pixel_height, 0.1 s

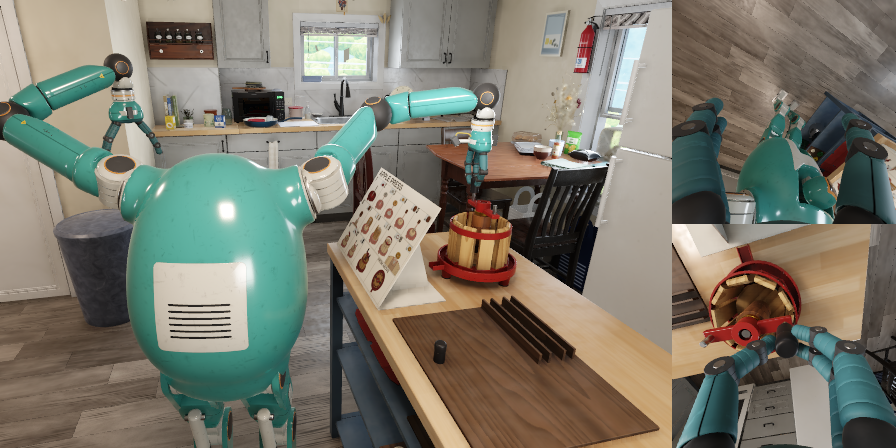R 406 333 1215, 2 100 3, -6 -3 100, 15, tips 0 -16 145, 12 16 146, -12 17 147. L -591 267 1255, 0 100 0, 76 0 65, 126, tips 0 75 145, 12 -74 147, -12 -74 147. Base. Camera 605, 0 36 93, 100 -1 0

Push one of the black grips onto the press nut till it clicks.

R475182266501500500485t500512495i500491497m500489496 L132152338
